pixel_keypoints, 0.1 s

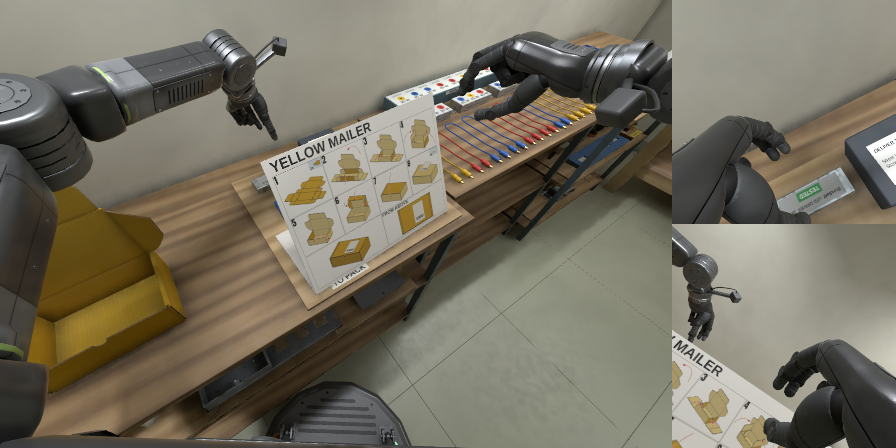R 216 -192 431, -36 15 92, -50 -86 -6, 30, tips 15 25 125, 24 69 125, 6 70 125, -10 40 66, -21 39 59. L -172 -238 696, 29 57 77, 53 58 -62, 64, tips 15 -7 124, 24 -86 125, 6 -87 125, -10 -40 66, -21 -39 60. Base. Head 2 50. Camera 1403, 0 -62 -79

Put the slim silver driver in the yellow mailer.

R723227500646337500630290499i500500500m500500500r500501500l501500500 L410318555442391546429370549t500500500i500500500m500500501r500500500l500500500 B500500500
